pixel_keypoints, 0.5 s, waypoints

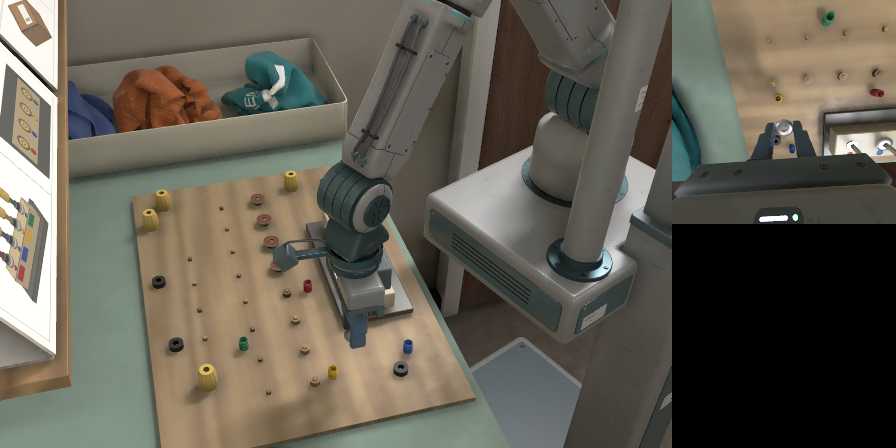R 24 142 1063, 1 78 63, -26 -61 75, 26. Base. Camera 867, 0 -78 -63

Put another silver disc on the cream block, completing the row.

R534433573538548571529521565 B500500500
